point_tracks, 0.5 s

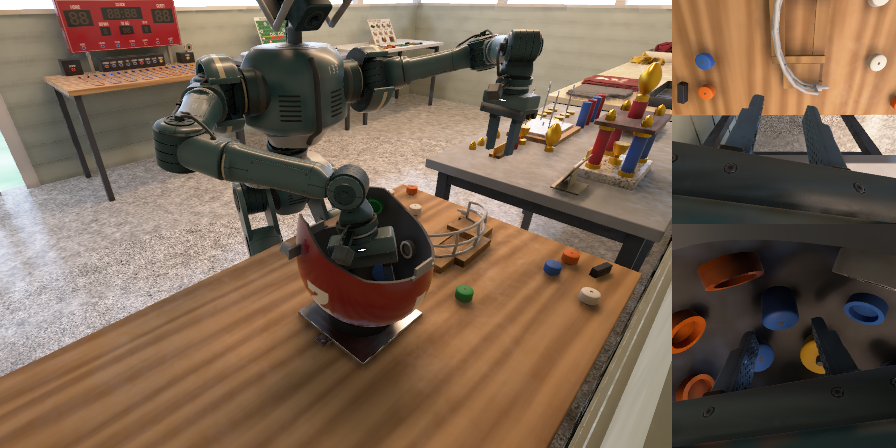R 69 128 684, 24 90 38, -97 17 20, 54. L 374 -176 870, 0 87 50, -51 -43 75, 40. Base. Camera 556, 0 -86 -51
0: (359.0, 235.3, 0.639)
1: (393.5, 291.4, 0.677)
2: (353.1, 296.9, 0.692)
10: (510.8, 91.3, 0.810)
11: (488.1, 142.3, 0.892)
12: (509.8, 149.6, 0.848)
base: (0.000, 0.000, 0.000)

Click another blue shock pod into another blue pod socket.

0: (344.6, 175.1, 0.633)
1: (385.9, 228.1, 0.681)
2: (347.3, 235.6, 0.705)
10: (510.7, 91.4, 0.810)
11: (488.0, 142.4, 0.892)
12: (509.7, 149.7, 0.848)
